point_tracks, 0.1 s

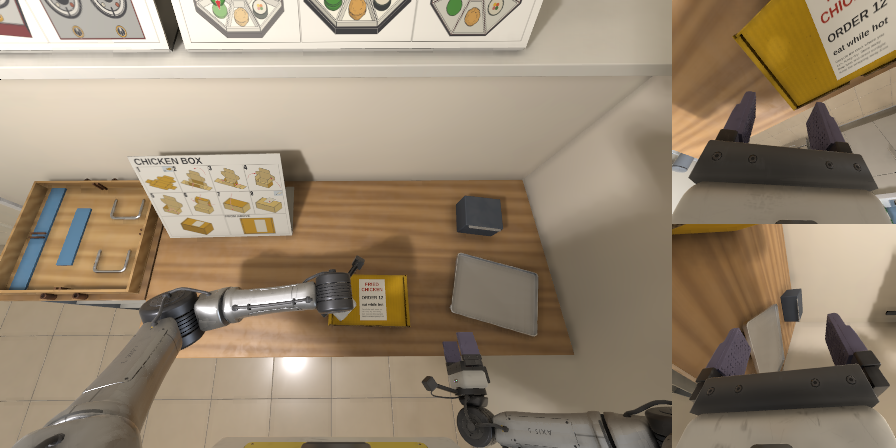R 315 307 694, 0 -81 58, 0 -58 -81, 94. L -3 202 702, 0 36 93, 70 67 -26, 64. Base. Head 0 69. Camera 885, 0 -36 -93
0: (470.4, 396.3, 0.625)
1: (449.0, 345.8, 0.741)
2: (465.4, 336.1, 0.648)
10: (333.5, 295.0, 0.590)
11: (345.2, 312.1, 0.691)
12: (322.8, 288.2, 0.713)
base: (0.000, 0.000, 0.000)
head: (0.001, 1.201)

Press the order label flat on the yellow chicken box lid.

0: (470.2, 396.3, 0.625)
1: (448.9, 345.7, 0.741)
2: (465.3, 336.0, 0.648)
10: (312.0, 291.6, 0.586)
11: (331.0, 313.8, 0.683)
12: (301.3, 281.5, 0.713)
